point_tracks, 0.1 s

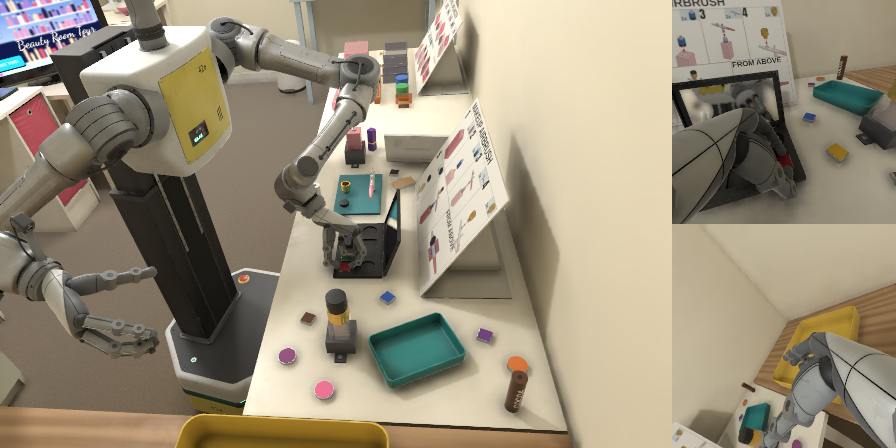R -282 116 682, 94 -3 35, 26 72 -64, 104, tips 9 -10 133, 25 112 135, 7 113 135, -11 113 131. L 21 103 1075, 8 98 16, -99 6 12, 9, tips 17 -33 122, 18 -68 124, 7 -48 74, -11 -45 65. Base. Camera 778, -10 -76 -64
0: (54.1, 308.0, 0.640)
1: (146.9, 268.1, 0.721)
2: (146.3, 337.2, 0.642)
3: (0.009, -0.010, 0.133)
4: (0.025, 0.112, 0.135)
5: (0.007, 0.113, 0.135)
6: (-0.011, 0.113, 0.131)
10: (339.9, 216.3, 1.056)
11: (337.7, 266.8, 1.077)
12: (349.9, 266.2, 1.074)
13: (0.017, -0.033, 0.122)
14: (0.018, -0.068, 0.124)
15: (0.007, -0.048, 0.074)
16: (-0.011, -0.045, 0.065)
base: (0.000, 0.000, 0.000)

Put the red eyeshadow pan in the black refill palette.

0: (54.3, 308.4, 0.640)
1: (147.0, 268.5, 0.721)
2: (146.5, 337.7, 0.642)
10: (340.0, 217.1, 1.057)
11: (337.7, 267.6, 1.078)
12: (349.9, 267.0, 1.075)
13: (0.017, -0.032, 0.122)
14: (0.018, -0.069, 0.124)
